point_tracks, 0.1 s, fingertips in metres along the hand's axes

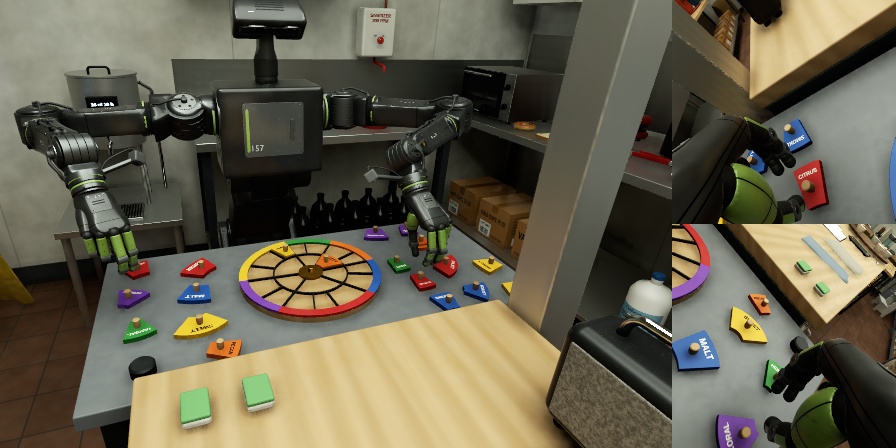R -400 73 803, 1 91 41, 65 30 -70, 22, tips 15 28 124, 24 65 125, 6 65 125, -10 40 66, -21 39 60. L 188 68 927, -1 92 40, -51 -35 79, 28, tips 15 -25 124, 24 -68 125, 6 -68 125, -10 -41 66, -21 -39 60. Base. Camera 522, 3 -90 -43
0: (107.8, 202.1, 0.754)
1: (119.1, 257.6, 0.818)
2: (125.9, 265.8, 0.788)
3 thumb: (0.015, 0.028, 0.124)
4 index: (0.024, 0.065, 0.125)
5 middle: (0.006, 0.065, 0.125)
6 ring: (-0.010, 0.040, 0.066)
7 little: (-0.021, 0.039, 0.060)
10: (426.6, 202.8, 0.879)
11: (414.3, 250.1, 0.946)
12: (429.0, 259.0, 0.908)
13 thumb: (0.015, -0.025, 0.124)
14 index: (0.024, -0.068, 0.125)
15 middle: (0.006, -0.068, 0.125)
16 ring: (-0.010, -0.041, 0.066)
17 little: (-0.021, -0.039, 0.060)
base: (0.000, 0.000, 0.000)

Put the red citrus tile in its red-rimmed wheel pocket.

0: (107.6, 201.9, 0.754)
1: (118.8, 257.4, 0.817)
2: (125.7, 265.6, 0.788)
5 middle: (0.006, 0.066, 0.125)
7 little: (-0.021, 0.039, 0.059)
10: (429.5, 203.3, 0.878)
11: (417.1, 250.7, 0.944)
12: (432.0, 259.6, 0.906)
14 index: (0.023, -0.069, 0.125)
17 little: (-0.022, -0.040, 0.059)
